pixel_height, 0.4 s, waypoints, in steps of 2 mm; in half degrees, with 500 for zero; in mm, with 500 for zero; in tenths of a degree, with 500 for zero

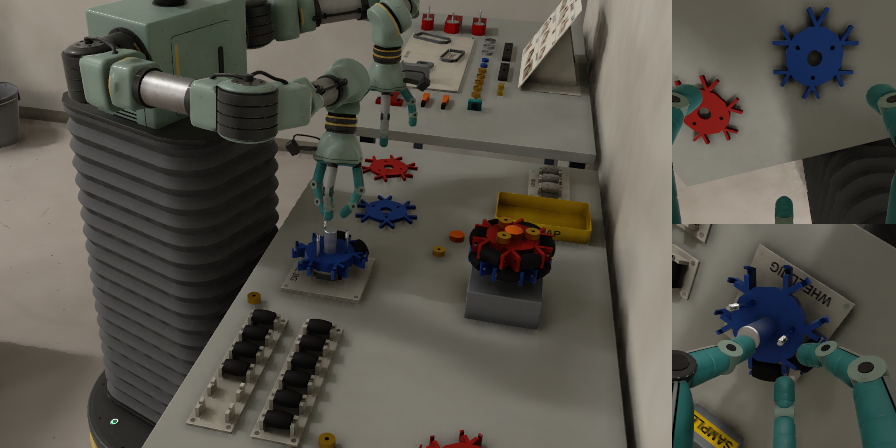R 12 707 1289, -7 95 -30, 24 31 92, 34, tips 0 -34 147, 18 11 147, -18 11 147. L 118 652 1572, 0 100 -1, -2 -1 -100, 139, tips 0 78 147, 67 -39 146, -67 -39 147. Base. Camera 1651, 1 50 87, 100 -2 0

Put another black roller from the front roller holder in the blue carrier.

R293250472517500497500t500500500i500500500m500500500 L382125500500500500499t500500500i499500500m500500500 B500500500
